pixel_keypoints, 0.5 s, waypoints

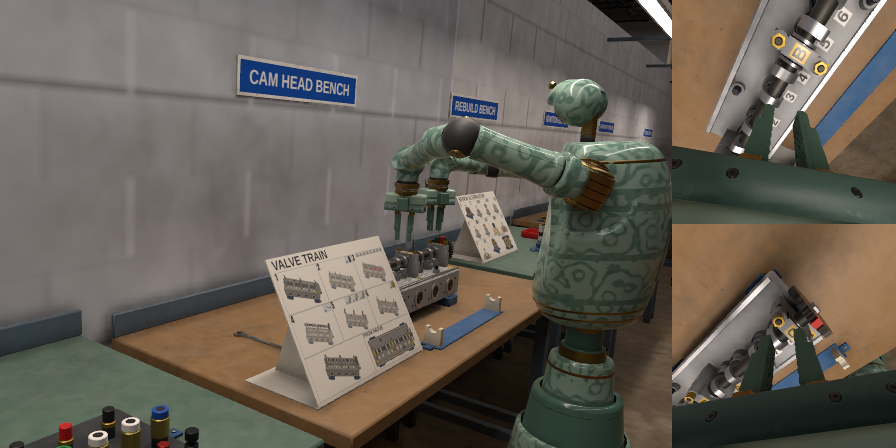R 313 9 1929, -6 98 16, 90 -1 43, 22. L 189 34 1705, -6 98 17, 95 10 -30, 22. Base. Camera 534, 6 -99 -16

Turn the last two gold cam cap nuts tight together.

R603446497600503491599499503 L559454485561517497551519473 B500500500
